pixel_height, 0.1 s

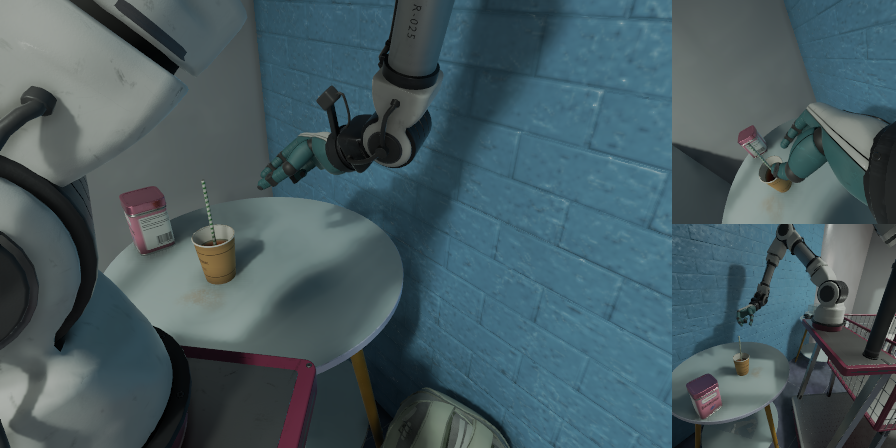R -114 269 606, -84 54 -7, -6 4 100, 16, tips 15 25 124, 15 68 126, 6 44 74, -10 40 66. Camera 488, -1 51 86, 100 1 0

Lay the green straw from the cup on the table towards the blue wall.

R249177205500498517500t500500500i500500500m500500500r500500500
